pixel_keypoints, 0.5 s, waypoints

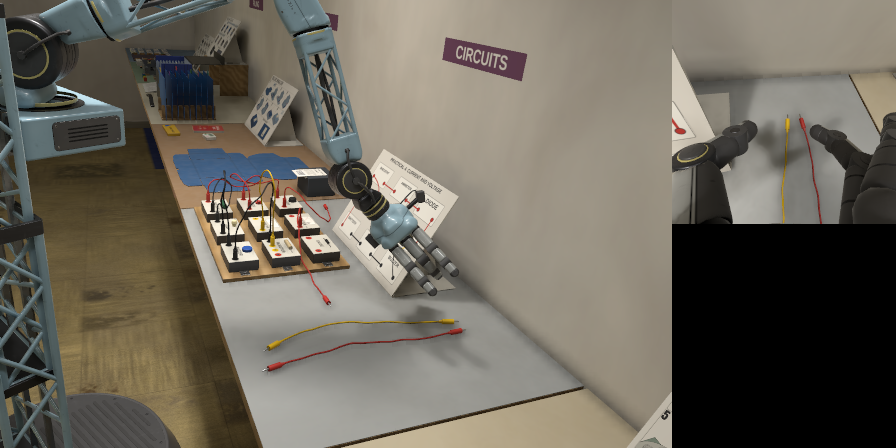R 213 94 1281, 66 69 29, 14 27 -95, 71, tips 0 -48 174, 30 124 157, 0 46 176, -30 125 157. Base. Camera 712, 8 -92 -39

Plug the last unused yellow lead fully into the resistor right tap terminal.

R557554511589592503599612508t500500500i500500500m500500500r500500500 B500500500
